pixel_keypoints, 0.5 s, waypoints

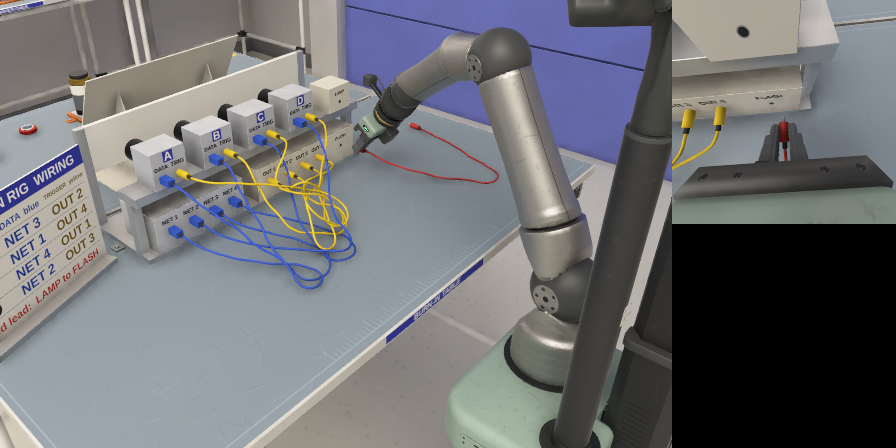R 59 -187 1556, -43 44 79, 69 -41 60, 12. Base. Camera 752, -2 -84 -54

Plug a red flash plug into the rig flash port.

R540340497513385499519381494 B500500500
